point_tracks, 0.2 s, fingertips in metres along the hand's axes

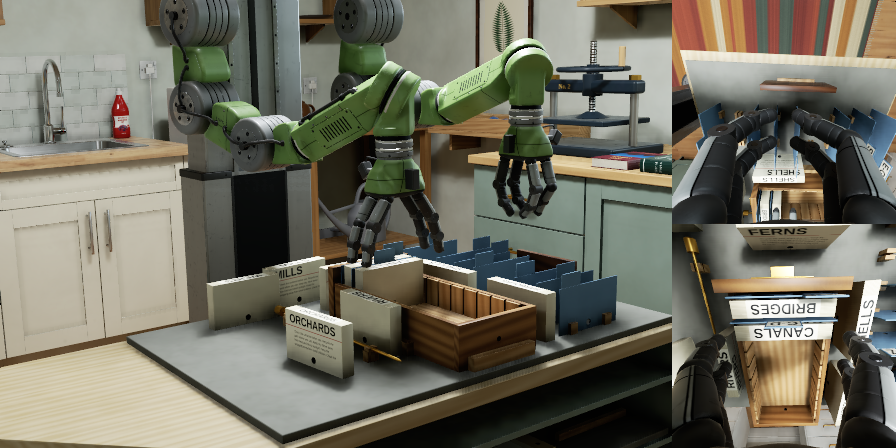R 97 42 1423, 4 98 19, 82 -14 56, 126, tips 18 -74 146, 18 74 147, -18 73 147, -18 -74 147. L 338 -28 1593, 2 98 19, 58 14 -80, 15, tips 18 16 146, 18 -15 146, -18 -16 147, -18 15 147. Base. Camera 446, -3 -98 -19
0: (393.8, 174.8, 1.400)
1: (359.0, 256.2, 1.382)
2: (430.1, 242.2, 1.464)
3 thumb: (0.018, -0.074, 0.146)
4 index: (0.018, 0.074, 0.147)
5 middle: (-0.018, 0.073, 0.147)
6 ring: (-0.018, -0.074, 0.147)
10: (524.4, 140.4, 1.570)
11: (530.5, 208.4, 1.579)
12: (515.8, 205.9, 1.607)
13 thumb: (0.018, 0.016, 0.146)
14 index: (0.018, -0.015, 0.146)
15 middle: (-0.018, -0.016, 0.147)
16 ring: (-0.018, 0.015, 0.147)
base: (0.000, 0.000, 0.000)

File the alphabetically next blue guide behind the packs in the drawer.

0: (394.6, 174.6, 1.401)
1: (359.8, 255.9, 1.383)
2: (430.8, 241.9, 1.465)
5 middle: (-0.018, 0.074, 0.147)
10: (525.0, 140.5, 1.572)
11: (531.1, 208.4, 1.580)
12: (516.4, 206.0, 1.608)
base: (0.000, -0.005, 0.000)
